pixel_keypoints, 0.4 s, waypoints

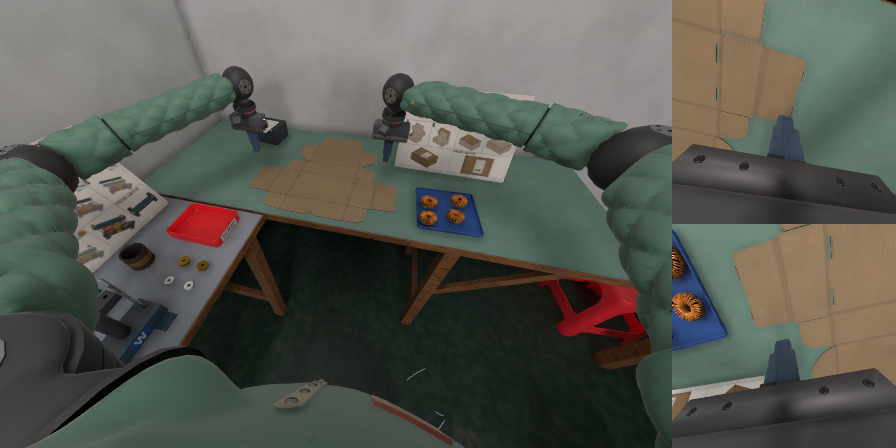R 176 -233 786, 0 67 74, -97 -18 16, 0. L -293 -281 826, 0 67 74, -97 -17 16, 0. Base. Camera 550, 0 -67 -75

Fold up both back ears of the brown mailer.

R552361573550408565542406567 L436335583440381575444382575 B500500500
